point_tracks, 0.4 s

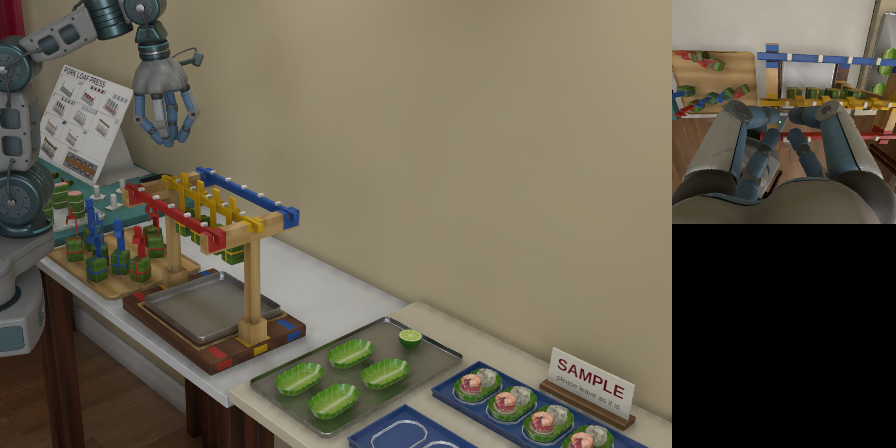R -335 -179 1667, 10 91 41, -1 41 -91, 23, tips 0 -21 158, 21 0 157, 0 21 157, -21 0 157. Base. Camera 879, 3 -92 -39
0: (158.4, 76.3, 1.618)
1: (171.4, 131.1, 1.686)
2: (167.3, 137.8, 1.647)
3: (0.000, -0.021, 0.158)
4: (0.021, 0.000, 0.157)
5: (0.000, 0.021, 0.157)
6: (-0.021, 0.000, 0.157)
base: (0.000, 0.000, 0.000)

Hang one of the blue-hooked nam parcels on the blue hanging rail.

0: (118.9, 79.8, 1.686)
1: (134.9, 130.6, 1.760)
2: (136.5, 137.0, 1.723)
3: (0.000, -0.021, 0.157)
5: (0.000, 0.021, 0.158)
